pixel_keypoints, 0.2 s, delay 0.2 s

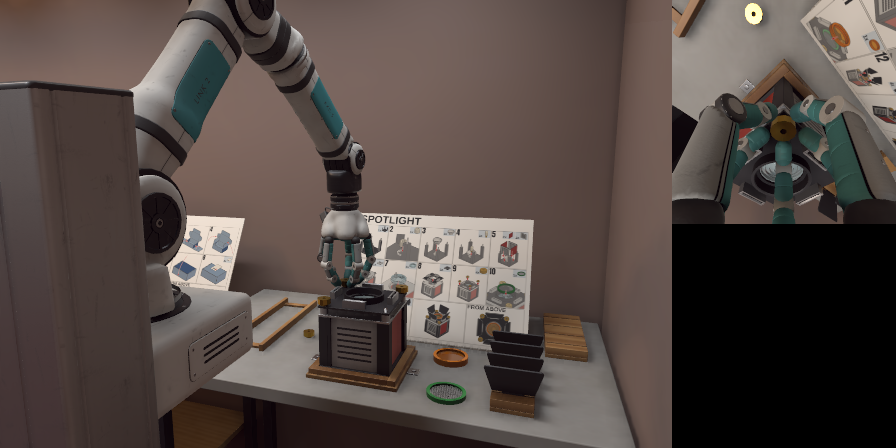R 21 115 1107, 2 99 17, 88 6 -47, 32, tips 0 -24 146, 22 -7 146, 14 19 146, -14 19 146, -22 -7 146. Base. Camera 1262, -1 -99 -17

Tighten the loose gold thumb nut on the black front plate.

R508497499499581482519577517t500500500i500499500m500500500r500500500l499500501 B500500500
